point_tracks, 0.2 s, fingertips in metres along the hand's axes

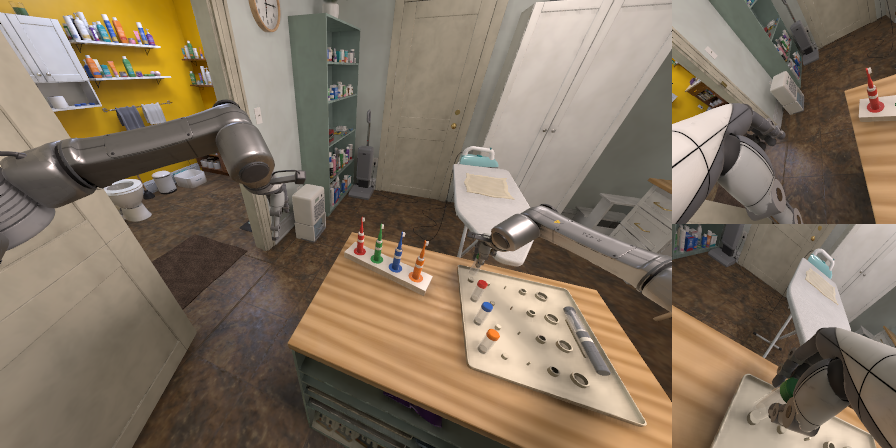R 502 128 788, 1 81 59, 47 -52 71, 19, tips 16 33 134, 26 67 135, 6 69 135, -11 46 60. L -143 -9 583, 0 82 57, 8 57 -82, 104, tips 9 10 133, 25 -112 135, 6 -113 135, -11 -113 131. Base. Camera 663, 0 -82 -57
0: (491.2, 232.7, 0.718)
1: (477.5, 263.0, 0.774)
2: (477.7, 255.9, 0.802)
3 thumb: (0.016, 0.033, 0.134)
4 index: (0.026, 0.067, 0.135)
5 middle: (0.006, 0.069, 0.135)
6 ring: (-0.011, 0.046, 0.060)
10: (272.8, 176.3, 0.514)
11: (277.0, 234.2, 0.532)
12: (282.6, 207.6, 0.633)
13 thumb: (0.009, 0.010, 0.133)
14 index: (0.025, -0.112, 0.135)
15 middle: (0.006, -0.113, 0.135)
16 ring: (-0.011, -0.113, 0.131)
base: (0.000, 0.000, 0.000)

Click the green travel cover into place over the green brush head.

0: (486.8, 221.5, 0.701)
1: (473.4, 252.1, 0.763)
2: (473.6, 247.9, 0.780)
3 thumb: (0.015, 0.044, 0.131)
4 index: (0.025, 0.063, 0.134)
5 middle: (0.006, 0.063, 0.133)
6 ring: (-0.011, 0.047, 0.060)
10: (272.6, 176.3, 0.514)
11: (276.9, 234.1, 0.532)
12: (282.5, 207.6, 0.633)
